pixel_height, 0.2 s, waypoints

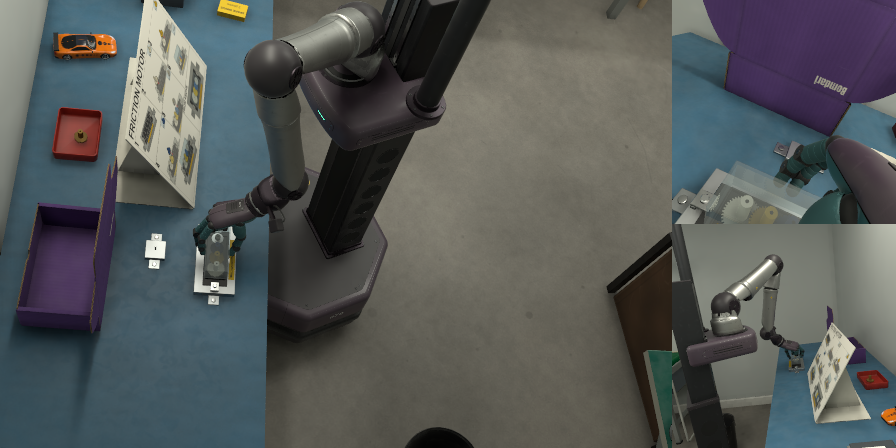R 70 1668 839, -11 94 -33, -99 -12 -1, 47, tips 15 16 125, 24 78 125, 7 77 125, -10 43 56, -22 41 51. Base. Camera 1730, 17 86 48, 98 -20 0

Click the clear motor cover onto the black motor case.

R217249055500500500486t503535490i498481496m499482495r500500500l501499501 B500500500
